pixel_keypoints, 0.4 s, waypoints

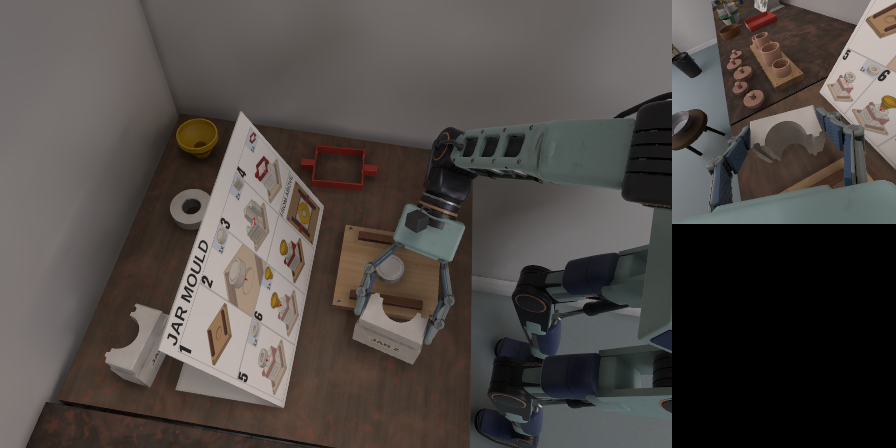R 94 154 783, -34 93 13, -92 -36 18, 103. Base. Camera 893, 4 -51 -86

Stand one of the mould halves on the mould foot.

R600514505578634503528562530 B500500500
